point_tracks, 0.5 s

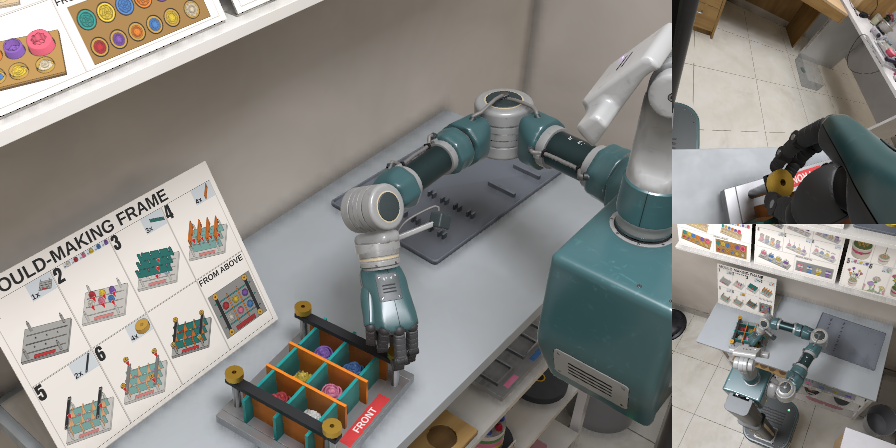R 93 191 1296, 1 79 62, 22 60 -77, 19, tips 16 31 124, 24 63 125, 6 65 125, -9 40 59, -21 41 53. Base. Camera 1034, -1 -79 -61
0: (399.3, 290.9, 1.221)
1: (392.9, 340.3, 1.310)
2: (400.0, 358.5, 1.281)
3: (0.016, 0.031, 0.124)
4: (0.024, 0.063, 0.125)
5: (0.006, 0.065, 0.125)
6: (-0.009, 0.040, 0.059)
7: (-0.021, 0.041, 0.053)
base: (0.000, 0.000, 0.000)

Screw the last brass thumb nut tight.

0: (399.3, 289.9, 1.222)
1: (400.7, 343.9, 1.303)
2: (392.3, 353.2, 1.288)
3: (0.019, 0.062, 0.111)
4: (0.021, 0.047, 0.120)
5: (0.005, 0.047, 0.117)
6: (-0.010, 0.042, 0.057)
7: (-0.021, 0.041, 0.051)
